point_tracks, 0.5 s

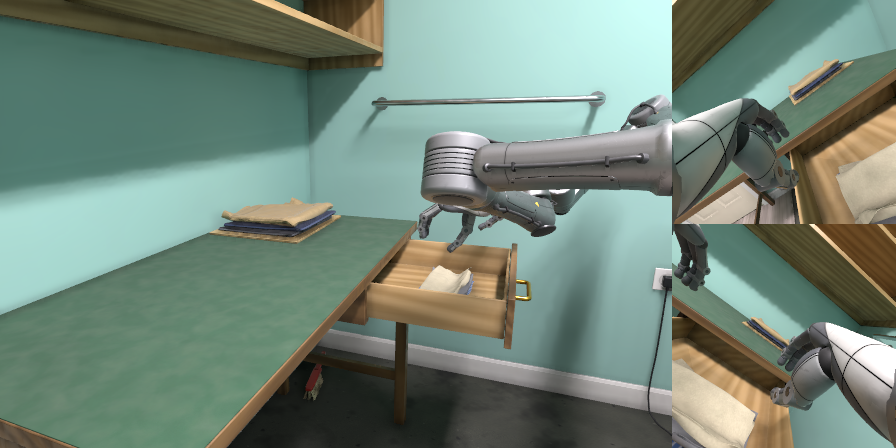R 402 -12 1279, -55 73 41, -76 -64 12, 36, tips 14 24 134, 24 77 135, 6 76 135, -11 77 131. L 250 37 1076, -38 83 40, 83 50 -25, 54, tips 13 -16 134, 25 -86 135, 7 -86 135, -11 -86 132. Base. Camera 1171, -1 -97 -25
0: (503.6, 187.2, 1.230)
1: (481.9, 225.0, 1.276)
2: (466.4, 212.5, 1.282)
3: (0.014, 0.024, 0.134)
4: (0.024, 0.077, 0.135)
5: (0.006, 0.076, 0.135)
6: (-0.011, 0.077, 0.131)
10: (462.5, 195.8, 1.028)
11: (451.5, 245.9, 1.067)
12: (424.6, 230.4, 1.086)
13: (0.013, -0.016, 0.134)
14: (0.025, -0.086, 0.135)
15: (0.007, -0.086, 0.135)
16: (-0.011, -0.086, 0.132)
base: (0.000, 0.000, 0.000)

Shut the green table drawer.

0: (542.0, 194.5, 1.172)
1: (509.5, 228.6, 1.221)
2: (497.3, 214.0, 1.223)
3: (0.014, 0.027, 0.134)
4: (0.025, 0.075, 0.135)
5: (0.006, 0.075, 0.135)
6: (-0.011, 0.076, 0.131)
10: (460.5, 187.1, 0.984)
11: (449.1, 239.8, 1.022)
12: (421.1, 223.8, 1.041)
16: (-0.011, -0.087, 0.132)
